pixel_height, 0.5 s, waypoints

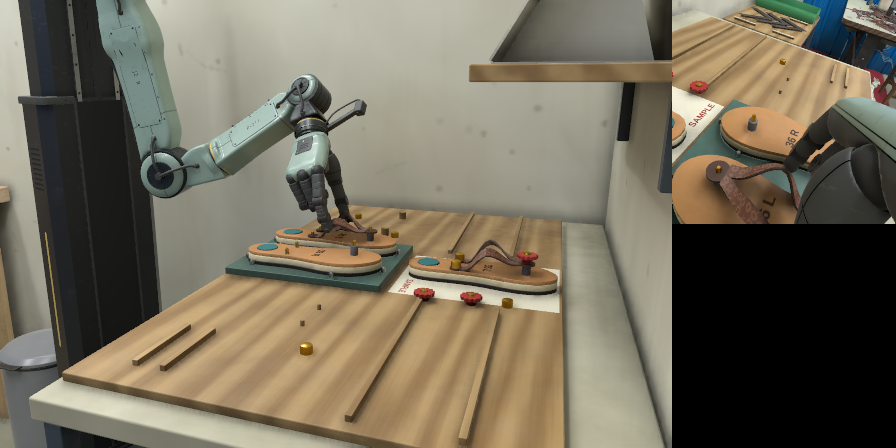R -3 258 1062, 33 94 -10, -35 2 -94, 46, tips 20 13 149, 20 102 150, 8 54 76, -13 52 67. Base. Camera 343, 0 25 97, 100 0 0

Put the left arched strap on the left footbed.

R334216084500500500505t500496500i500504500m500499501r500500500 B500500500
